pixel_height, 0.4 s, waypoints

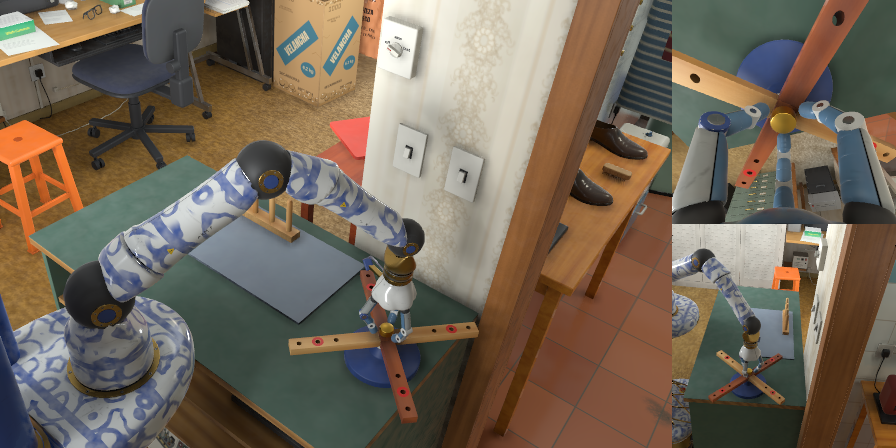R 187 1018 955, -1 100 1, 100 1 10, 40, tips 0 -28 147, 25 14 147, -24 14 147. Base. Camera 1114, 5 61 79, 100 -8 0

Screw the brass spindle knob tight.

R386326096501397500501t500500500i500499500m500500500
